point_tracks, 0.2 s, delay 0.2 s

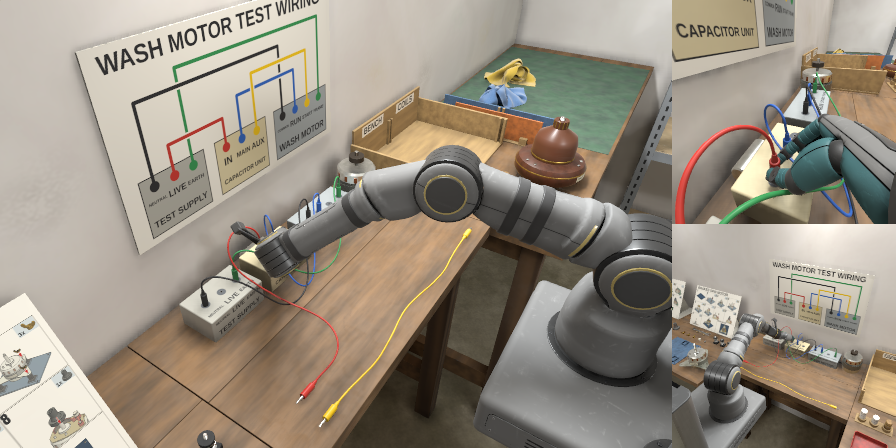R -153 53 1036, -58 34 74, 57 -49 66, 0, tips 13 30 104, 13 49 105, 6 37 54. Base. Camera 742, 0 -80 -60
0: (291.4, 229.3, 0.947)
1: (258.7, 250.7, 1.029)
2: (265.2, 245.6, 1.043)
3: (0.013, 0.030, 0.104)
4: (0.013, 0.049, 0.105)
5: (0.006, 0.037, 0.054)
base: (0.000, 0.000, 0.000)

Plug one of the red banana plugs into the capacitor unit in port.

0: (291.2, 234.7, 0.955)
1: (258.8, 255.6, 1.037)
2: (265.1, 250.6, 1.050)
3: (0.016, 0.056, 0.092)
4: (0.018, 0.024, 0.092)
5: (0.006, 0.037, 0.053)
